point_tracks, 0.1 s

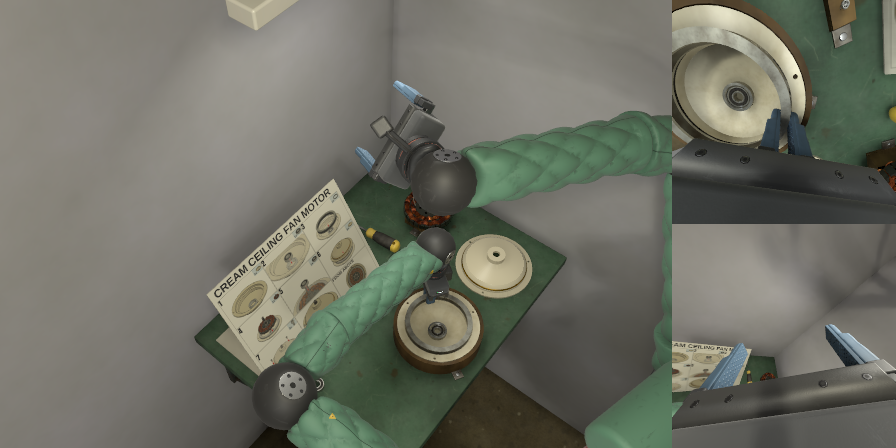R 73 -161 1087, -34 -51 79, 49 -81 -32, 110. L 229 177 1693, 4 60 80, -23 -77 59, 11. Camera 2392, -4 -60 -80
0: (414.2, 153.5, 0.992)
1: (360.9, 155.5, 1.107)
2: (402.7, 84.5, 1.066)
10: (431.8, 268.1, 1.598)
11: (426.3, 289.7, 1.703)
12: (430.2, 300.3, 1.684)

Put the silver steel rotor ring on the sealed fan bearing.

0: (414.1, 153.3, 0.992)
1: (360.7, 155.4, 1.108)
2: (402.5, 84.4, 1.066)
10: (431.7, 268.6, 1.599)
11: (425.6, 288.5, 1.706)
12: (430.8, 302.5, 1.682)
